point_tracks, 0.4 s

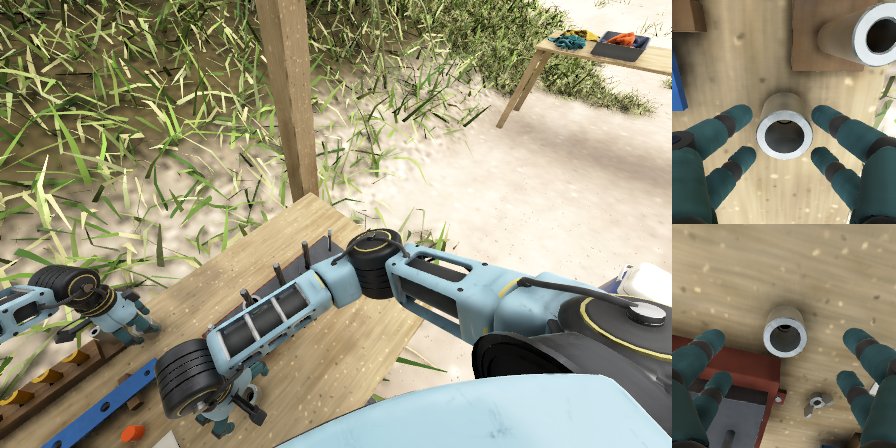R -189 334 485, -1 63 78, -47 68 -56, 85, tips 19 -50 131, 19 51 132, -19 51 131, -19 -50 131. L -481 249 604, 0 64 77, -73 -53 44, 42, tips 19 28 131, 19 -31 131, -19 -30 131, -19 30 131. Base. Camera 676, 0 -64 -77
0: (217.6, 384.2, 0.392)
1: (256.9, 364.7, 0.514)
2: (220.1, 421.3, 0.456)
3: (0.019, -0.050, 0.131)
4: (0.019, 0.051, 0.132)
5: (-0.019, 0.051, 0.131)
6: (-0.019, -0.050, 0.131)
10: (105.7, 305.3, 0.512)
11: (136.0, 315.1, 0.618)
12: (145.4, 333.0, 0.590)
13: (0.019, 0.028, 0.131)
14: (0.019, -0.031, 0.131)
15: (-0.019, -0.030, 0.131)
16: (-0.019, 0.030, 0.131)
base: (0.000, 0.000, 0.000)

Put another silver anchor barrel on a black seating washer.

0: (217.6, 384.4, 0.391)
1: (257.0, 364.7, 0.514)
2: (220.0, 421.6, 0.455)
3: (0.019, -0.051, 0.131)
6: (-0.019, -0.051, 0.131)
10: (107.5, 306.9, 0.516)
11: (138.7, 319.1, 0.618)
12: (145.0, 330.9, 0.600)
13: (0.019, 0.018, 0.131)
14: (0.019, -0.021, 0.130)
15: (-0.019, -0.020, 0.130)
16: (-0.019, 0.020, 0.130)
